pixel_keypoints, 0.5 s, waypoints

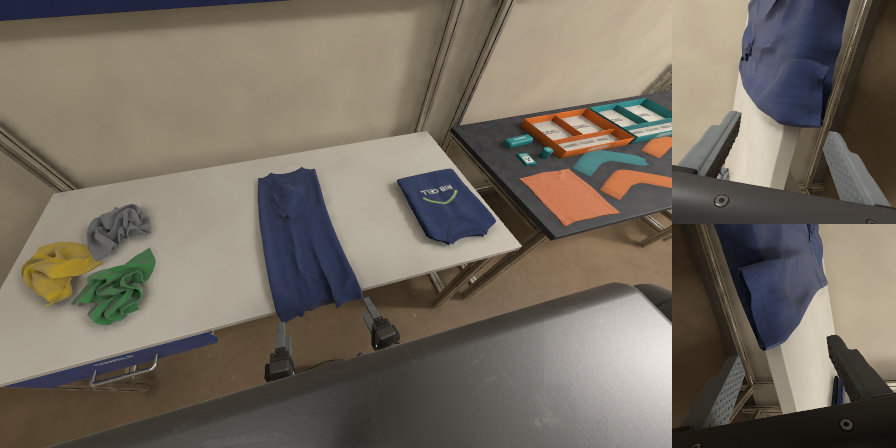R 94 261 736, -35 -56 75, -7 -79 -61, 75. L -148 318 696, -15 -60 79, 7 79 61, 75. Base. Head -14 54. Camera 1603, 0 -58 -81

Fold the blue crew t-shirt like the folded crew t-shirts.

R542687592524636567526621541 L456729607456668577450654551
